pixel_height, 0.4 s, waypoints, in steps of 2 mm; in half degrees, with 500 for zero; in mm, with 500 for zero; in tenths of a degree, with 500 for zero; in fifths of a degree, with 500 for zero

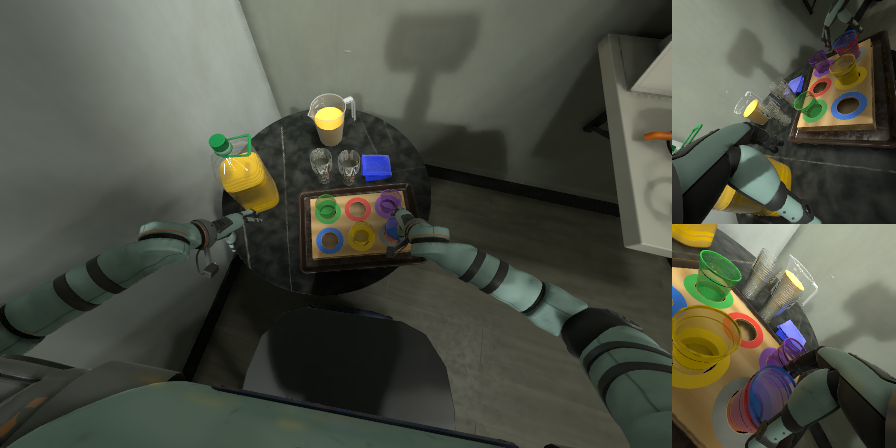R 153 648 220, 0 100 0, -12 0 99, 81, tips 13 -8 104, 18 86 105, 3 87 105. L -266 556 178, 0 100 0, -56 0 -83, 81, tips 13 10 103, 18 -89 104, 3 -89 105. Base. Head 9 50. Camera 1158, -5 94 34, 100 5 0

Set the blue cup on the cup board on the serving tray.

R397226255501501500479t500512501i500488500m500487500 L246233301500500500500 B500500500
